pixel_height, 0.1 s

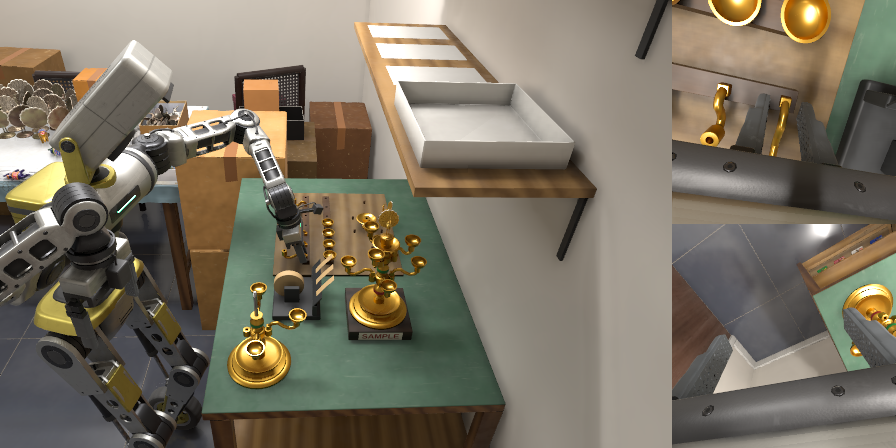R -342 618 582, 0 100 0, 21 0 98, 110. L -54 929 1133, 29 96 1, 5 0 -100, 28. Base. Camera 966, 3 58 81, 100 -5 0

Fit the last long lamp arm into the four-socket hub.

L302254037500500500472 B500500500
